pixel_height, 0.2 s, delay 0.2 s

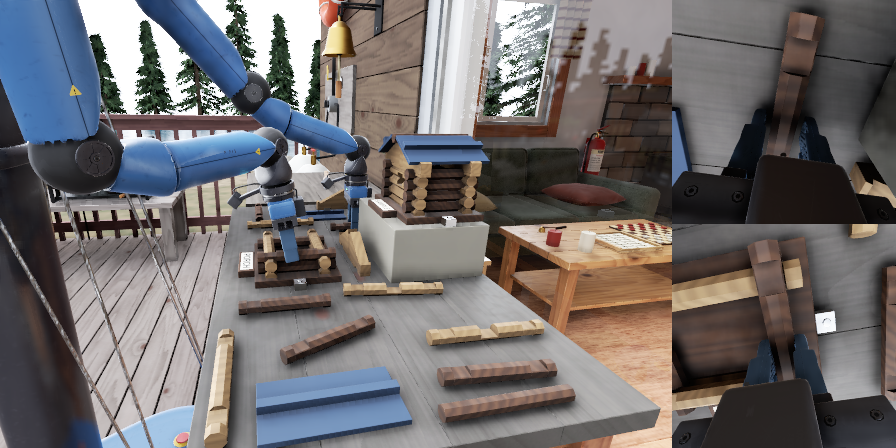R -89 304 730, 17 98 4, 21 0 -98, 22. L 61 346 1056, 0 100 0, 16 0 -99, 36. Base. Camera 362, 1 31 95, 100 -2 0

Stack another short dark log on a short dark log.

R290252057500500500513 L353224016500500500466 B500500500
